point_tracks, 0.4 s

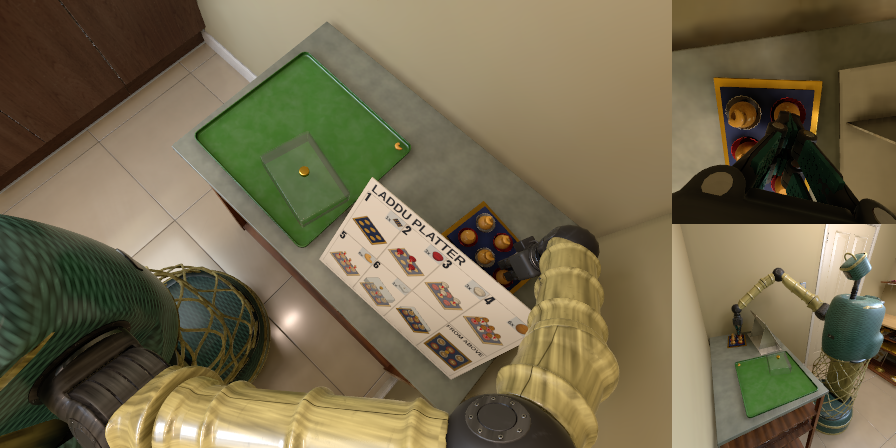R 414 109 892, -3 28 96, -92 36 -13, 0. Base. Camera 930, 4 -28 -96
0: (535.4, 259.2, 0.776)
1: (511.5, 266.8, 0.893)
2: (504.3, 269.9, 0.890)
base: (0.000, 0.000, 0.000)

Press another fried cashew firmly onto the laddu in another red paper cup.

0: (539.4, 257.6, 0.762)
1: (514.4, 265.4, 0.878)
2: (507.0, 268.5, 0.876)
